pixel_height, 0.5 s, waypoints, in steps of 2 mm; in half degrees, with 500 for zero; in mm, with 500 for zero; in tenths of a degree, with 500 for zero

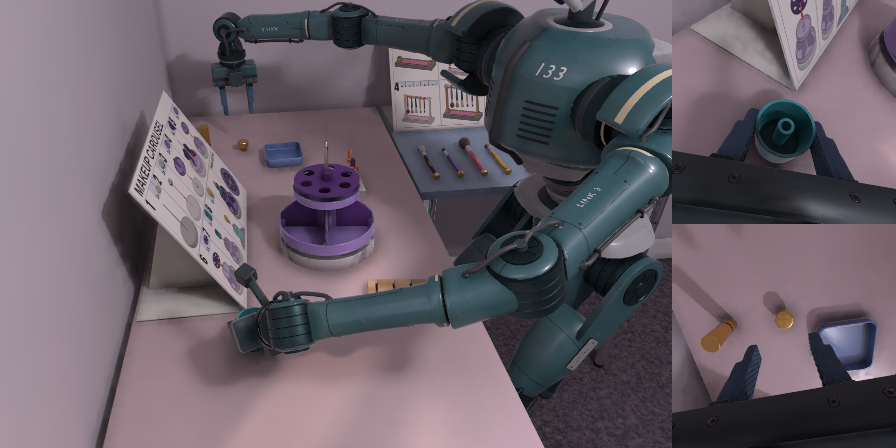R -258 569 1379, 1 100 1, 97 -1 25, 54. L -139 654 671, -38 64 67, 87 0 50, 55. Base. Camera 1441, 0 56 83, 100 0 0

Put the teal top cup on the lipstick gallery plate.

R238108436 L259269437500510500491
